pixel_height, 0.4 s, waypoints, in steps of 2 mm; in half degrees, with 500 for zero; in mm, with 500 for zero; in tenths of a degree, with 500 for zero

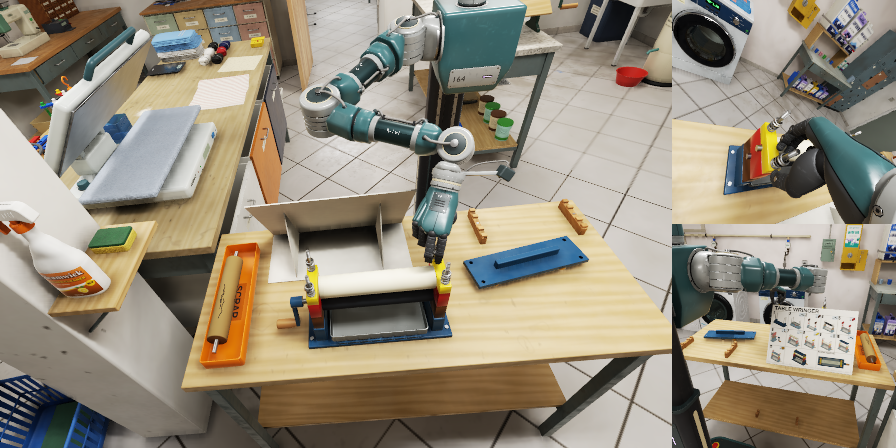R 163 592 487, -2 100 -5, -46 -6 -89, 29, tips 15 24 124, 24 69 126, 6 68 125, -10 41 62, -22 39 56. Base. Camera 1630, -7 71 70, 100 10 0

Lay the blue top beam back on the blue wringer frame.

R439236541500500500499t500501500i500500500m500500500r500499504l501500503 B500500500
